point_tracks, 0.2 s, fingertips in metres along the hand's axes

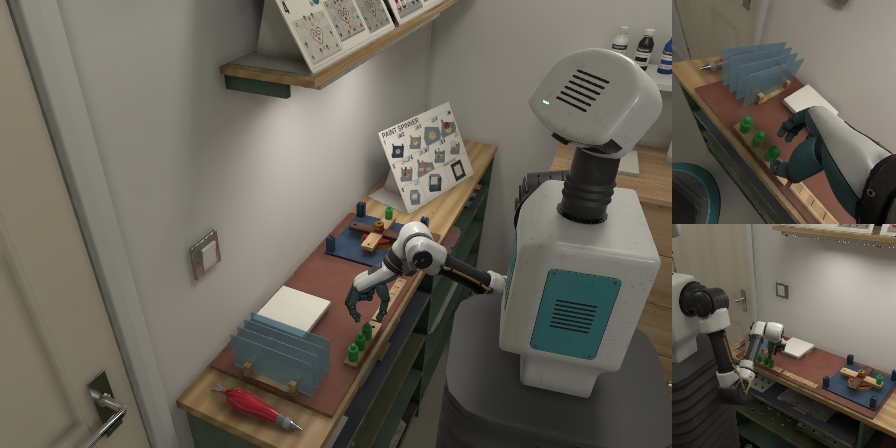R 78 222 1282, 0 94 35, -100 -3 7, 37, tips 15 21 124, 24 73 126, 6 72 125, -10 40 66, -21 39 60. Base. Camera 970, -1 -84 -54
0: (368.7, 269.8, 1.239)
1: (379.1, 315.2, 1.280)
2: (355.7, 314.2, 1.284)
3 thumb: (0.015, 0.021, 0.124)
4 index: (0.024, 0.073, 0.126)
5 middle: (0.006, 0.072, 0.125)
6 ring: (-0.010, 0.040, 0.066)
7 little: (-0.021, 0.039, 0.060)
base: (0.000, 0.000, 0.000)

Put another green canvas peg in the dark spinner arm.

0: (367.6, 270.3, 1.241)
1: (378.1, 315.5, 1.281)
2: (354.6, 314.6, 1.285)
3 thumb: (0.015, 0.020, 0.124)
7 little: (-0.021, 0.039, 0.059)
